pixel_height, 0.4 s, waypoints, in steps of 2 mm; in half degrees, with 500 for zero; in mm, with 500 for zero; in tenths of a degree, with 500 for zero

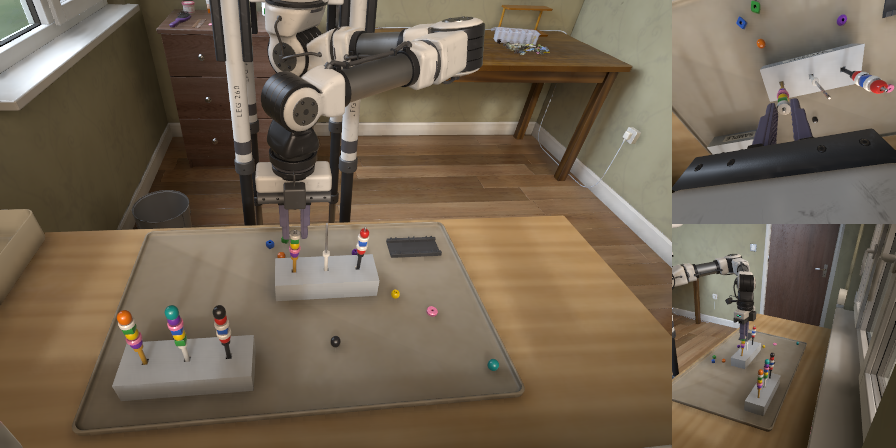R -48 436 511, 0 100 0, 99 0 11, 19. Base. Camera 1366, 3 63 77, 100 -5 0

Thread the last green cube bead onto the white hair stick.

R294227466500500500515 B500500500
